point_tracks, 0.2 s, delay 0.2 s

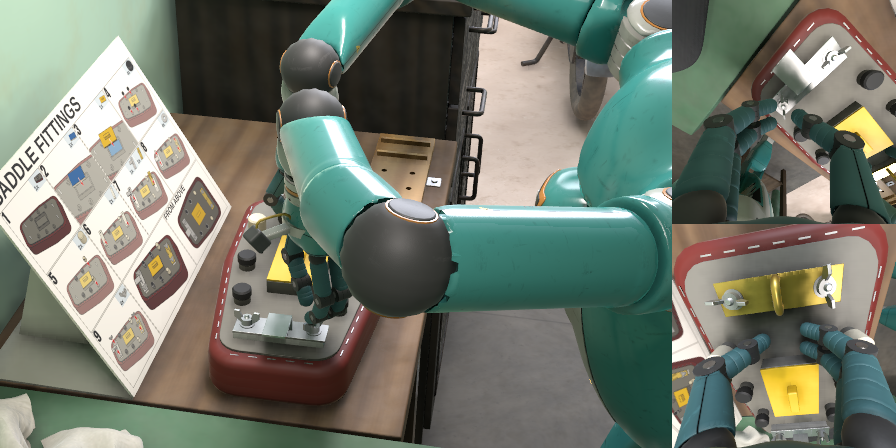R -33 6 1484, -1 83 56, 97 15 -20, 32, tips 0 -24 144, 12 25 145, -12 25 145. L -26 90 1288, -1 83 56, -52 -48 71, 15, tips 0 17 145, 12 -15 146, -12 -15 147. Base. Camera 912, 1 -83 -56
0: (309.7, 149.2, 1.417)
1: (290.9, 224.7, 1.489)
2: (328.7, 230.5, 1.479)
3: (0.000, -0.024, 0.144)
4: (0.012, 0.025, 0.145)
5: (-0.012, 0.025, 0.145)
10: (311.4, 214.6, 1.220)
11: (304.5, 293.4, 1.300)
12: (319.8, 309.6, 1.275)
13: (0.000, 0.017, 0.145)
14: (0.012, -0.015, 0.146)
15: (-0.012, -0.015, 0.147)
base: (0.000, 0.000, 0.000)

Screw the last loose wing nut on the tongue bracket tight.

0: (309.4, 154.5, 1.423)
1: (288.9, 229.0, 1.496)
2: (331.9, 235.4, 1.484)
3: (0.000, -0.028, 0.145)
4: (0.012, 0.027, 0.147)
5: (-0.012, 0.027, 0.147)
10: (310.6, 228.5, 1.232)
11: (302.0, 305.9, 1.311)
12: (320.5, 321.8, 1.287)
13: (0.000, 0.018, 0.145)
14: (0.012, -0.017, 0.146)
15: (-0.012, -0.016, 0.147)
